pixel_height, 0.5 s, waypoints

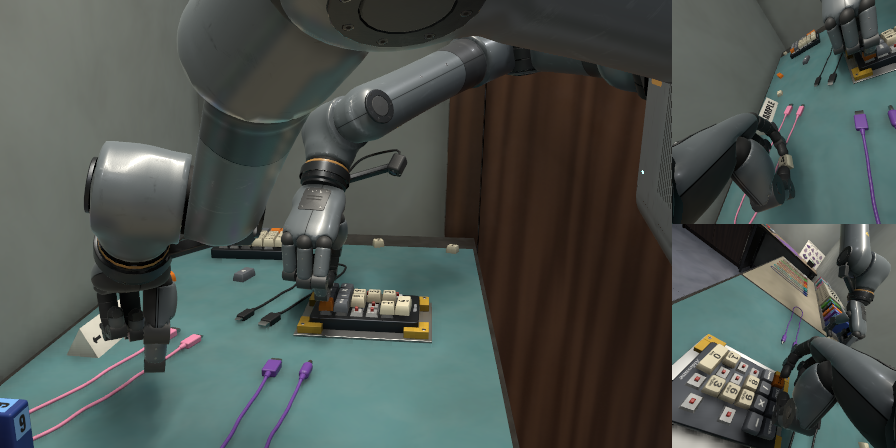R -18 309 813, -1 100 -1, -30 -1 -96, 9, tips 17 28 108, 25 64 109, 6 44 74, -13 40 66. L -184 307 622, 0 100 0, 43 0 -90, 5, tips 17 -31 107, 25 -59 109, 6 -45 66, -13 -41 59. Camera 348, 0 26 97, 100 0 0

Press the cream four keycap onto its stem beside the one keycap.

R321297033500501500501t500499499i500500500m500500500r500500500 L193334058500478501495t500497499i499504498m500501501r500500500
